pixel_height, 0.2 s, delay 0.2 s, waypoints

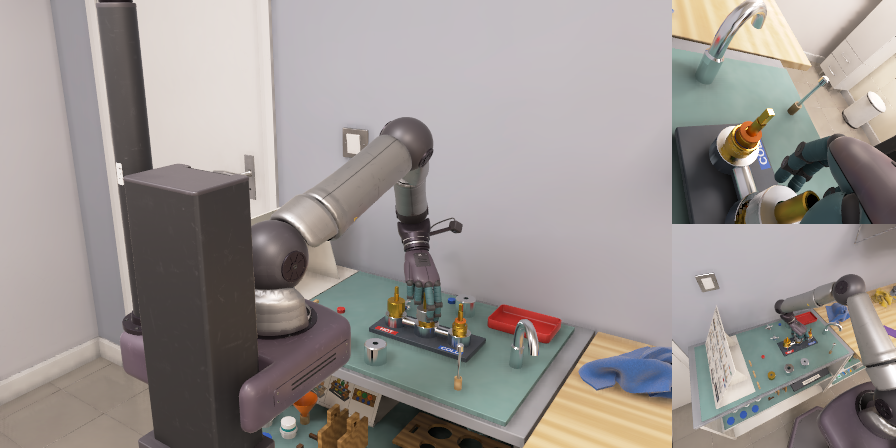R 204 639 1293, 0 100 0, 13 0 -99, 58, tips 15 10 125, 24 83 125, 6 82 126, -10 40 61, -21 39 55. Base. Camera 724, 0 32 95, 100 1 0

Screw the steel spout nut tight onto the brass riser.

R427309085500389500499t500501500i499500500m500500500r500500501l500500502 B500500500
